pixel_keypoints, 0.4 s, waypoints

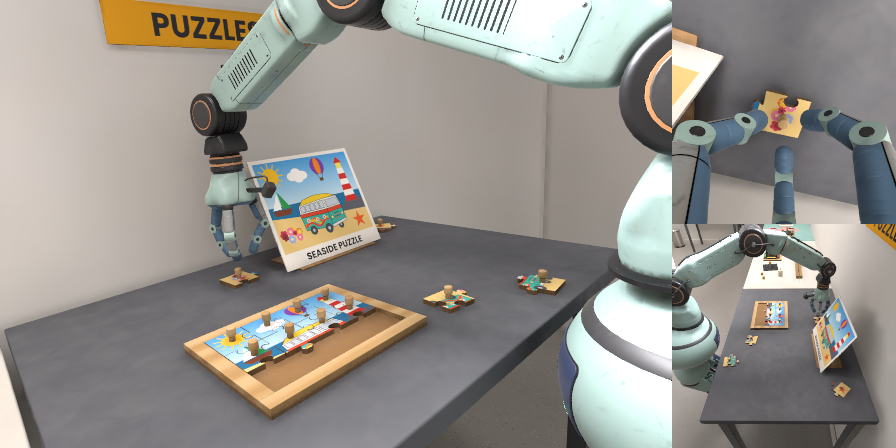R -183 49 825, 10 97 23, -85 20 -48, 34, tips 0 -25 146, 22 12 146, -22 13 147. Base. Camera 292, -8 -97 -23

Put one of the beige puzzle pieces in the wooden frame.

R391453513415539515385550513t500499500i500500500m500500500 B500500500
